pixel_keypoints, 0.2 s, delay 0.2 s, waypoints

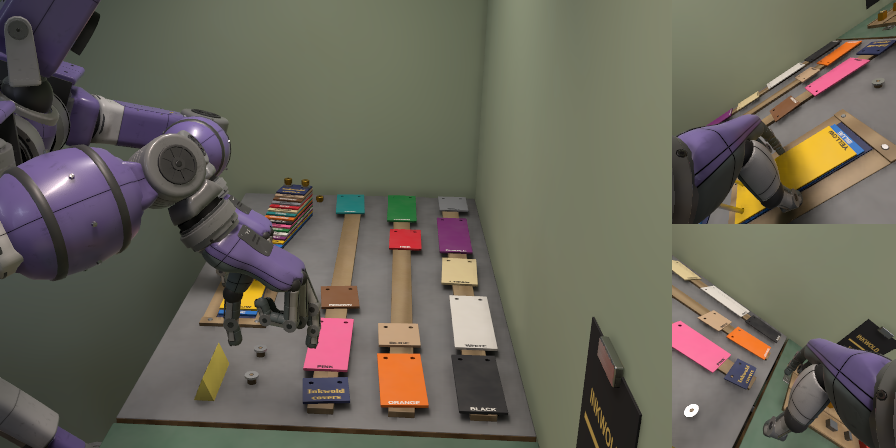R -71 126 905, 0 94 35, 100 2 -7, 48, tips 15 4 125, 15 90 126, 6 44 74, -10 40 66. L -140 89 1302, 1 95 30, -100 -1 8, 38, tips 15 -10 124, 15 -82 125, 6 -45 63, -11 -42 56. Base. Camera 558, 0 -94 -35

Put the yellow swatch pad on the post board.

R433516500405663500469665500t500499500i499501500m500500500r500500500 L409437489392545490434546489t500507500i500491500m500501506r501502506 B500500500
